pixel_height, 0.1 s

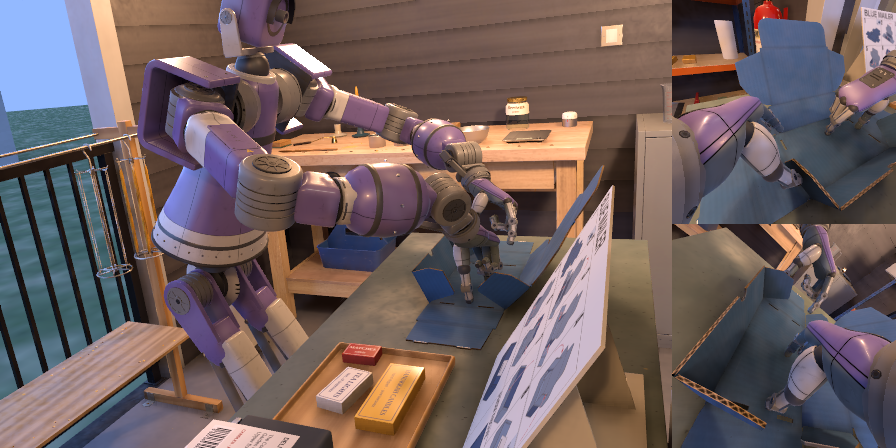R 216 450 1023, 9 99 -6, 59 0 81, 49, tips 15 3 125, 15 89 126, 6 44 74, -10 40 66. L 277 413 1180, -31 81 -50, -81 6 59, 49, tips 14 -3 125, 15 -91 126, 6 -44 74, -10 -40 66. Base. Camera 468, -3 28 96, 99 11 0

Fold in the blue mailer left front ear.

R478292005499500501485t500507500i500495500m500500499r500500499 L490239056500500500498t501499501i500500500m500500500r500500500 B500500500
